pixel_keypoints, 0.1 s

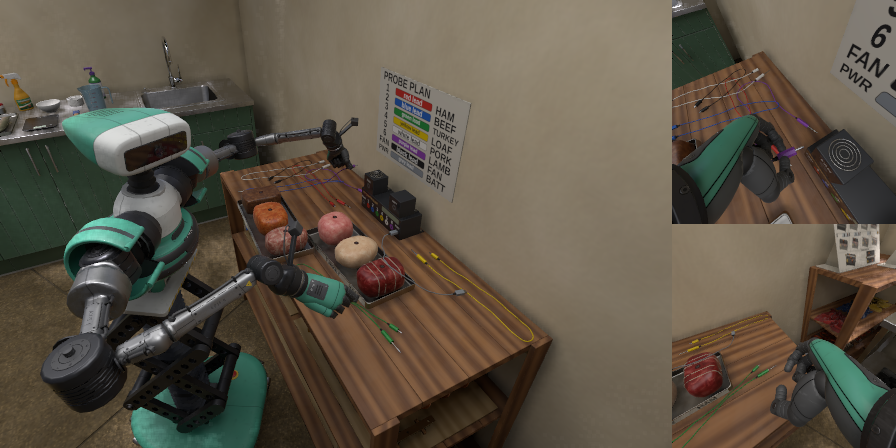R 3 166 923, 20 34 92, 93 24 -29, 11, tips 18 28 106, 18 66 107, 6 44 74, -10 40 66, -21 39 60. L 57 -212 1557, 50 77 40, 26 31 -91, 0, tips 18 -36 106, 19 -56 108, 7 -45 62, -10 -43 56, -22 -42 50. Base. Camera 905, 0 -82 -57

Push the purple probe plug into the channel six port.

R489590500493601501508608499t500500500i500500500m500500500r500500500l500500500 L498379498515418495513416502t502483490i503518487m500499499r500499499l500500499
